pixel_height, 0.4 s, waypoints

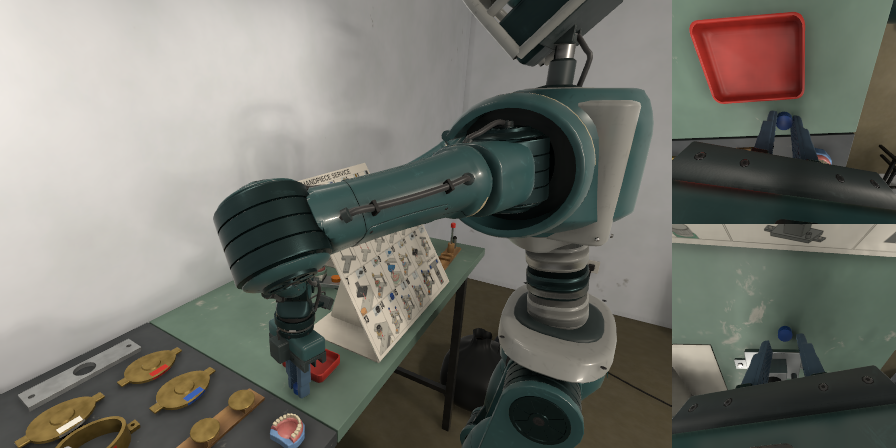R 210 467 1193, 13 99 -4, 32 0 95, 35. L -72 495 550, 1 100 -1, 64 -1 -77, 21. Base. Camera 510, 0 32 95, 100 1 0

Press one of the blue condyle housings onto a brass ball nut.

R397240043500500500499 L294315142500503500480 B500500500
